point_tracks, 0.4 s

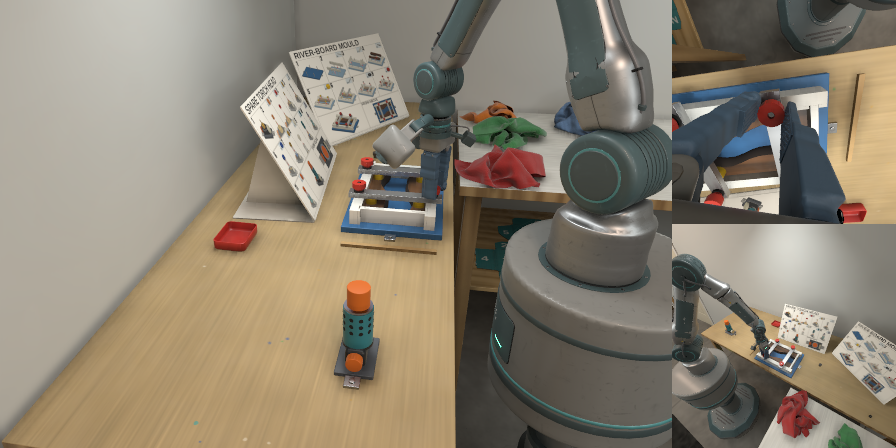R 208 -70 1218, 2 88 47, -57 39 -72, 30. Base. Camera 598, 0 -88 -48
0: (433.1, 139.4, 1.161)
1: (434.4, 187.4, 1.236)
2: (424.2, 195.5, 1.200)
base: (0.000, 0.000, 0.000)

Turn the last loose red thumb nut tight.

0: (430.5, 137.5, 1.170)
1: (431.1, 188.8, 1.228)
2: (422.2, 189.2, 1.227)
